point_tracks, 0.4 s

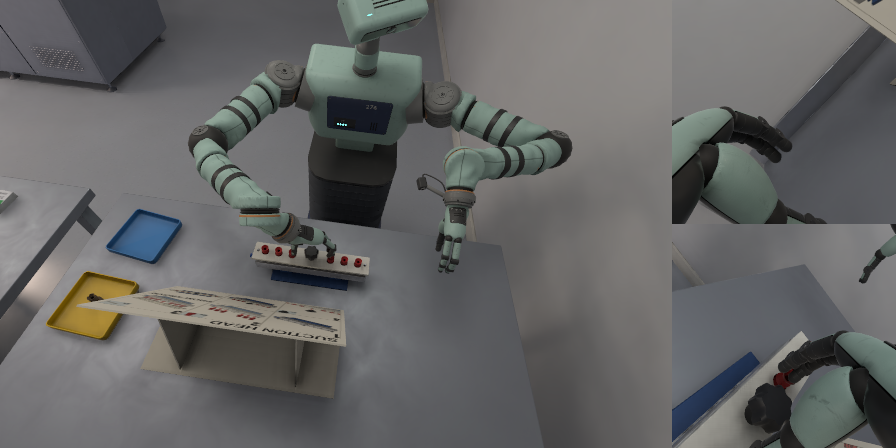R -59 67 751, -6 58 81, 100 1 7, 71, tips 12 -2 105, 20 81 106, 5 81 105. L 231 72 681, -11 84 53, 10 -53 85, 60, tips 12 -3 105, 20 -76 105, 5 -76 106. Base. Camera 1611, 6 -58 -81
0: (310.4, 221.9, 0.654)
1: (291.8, 250.8, 0.748)
2: (329.5, 250.8, 0.754)
3: (0.012, -0.002, 0.105)
4: (0.020, 0.081, 0.106)
5: (0.005, 0.081, 0.105)
10: (458.4, 208.8, 0.617)
11: (437.5, 245.3, 0.715)
12: (444.4, 268.0, 0.647)
13: (0.012, -0.003, 0.105)
14: (0.020, -0.076, 0.105)
15: (0.005, -0.076, 0.106)
base: (0.000, 0.000, 0.000)

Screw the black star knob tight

0: (310.8, 221.7, 0.655)
1: (292.3, 253.6, 0.745)
2: (329.5, 247.6, 0.760)
10: (458.7, 208.6, 0.617)
11: (437.8, 245.2, 0.715)
12: (444.7, 267.7, 0.647)
13: (0.013, -0.003, 0.105)
14: (0.020, -0.076, 0.106)
base: (0.000, 0.000, -0.001)
